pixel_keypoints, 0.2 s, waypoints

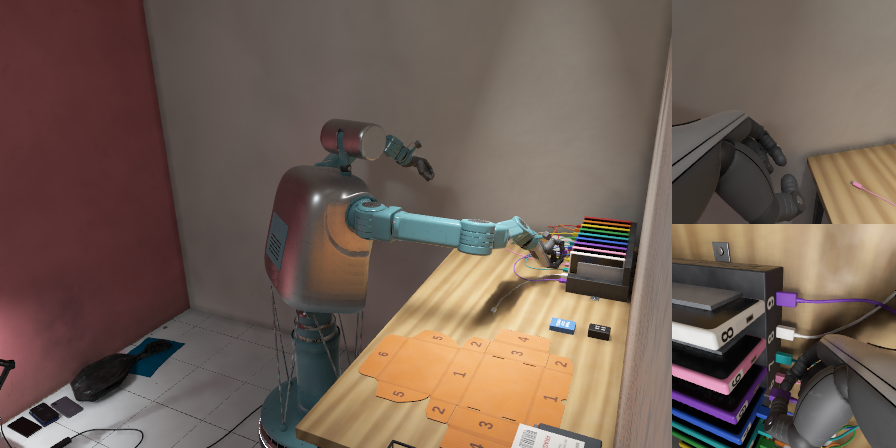R 742 89 1778, 92 -17 35, 5 94 34, 2, tips 18 34 107, 19 58 108, 6 45 65. L 364 -167 2054, 62 78 7, -33 34 -88, 6, tips 18 -32 107, 18 -62 108, 6 -43 74. Base. Camera 804, -5 -94 -34

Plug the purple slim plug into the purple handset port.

R697550499727537500726542498t500503499i501497498m500500500 L576395500594433502596432498t500500500i500500500m500500501 B500500500
